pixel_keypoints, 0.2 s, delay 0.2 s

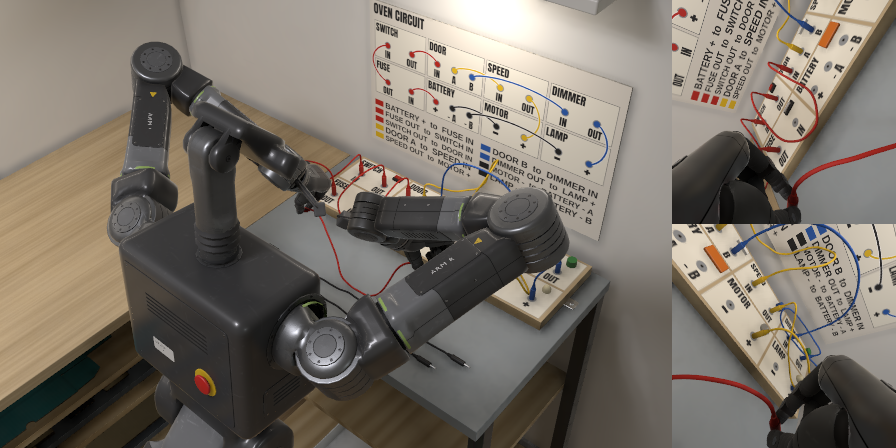R 187 100 1499, 34 85 39, 68 -51 53, 0, tips 14 37 125, 16 58 126, 7 44 66, -10 42 59, -22 40 53. L -65 -36 1689, -27 53 80, -74 42 -53, 0, tips 14 -36 125, 16 -57 126, 7 -44 67, -10 -42 59, -21 -40 54. Base. Camera 1186, -5 -76 -65

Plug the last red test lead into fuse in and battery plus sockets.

R561438512564520526571512526t501506498i501493497m500500501r500500501l501500501 L482381510473448503481443502t501494498i501507498m500500500r500500500l500500500 B500500500
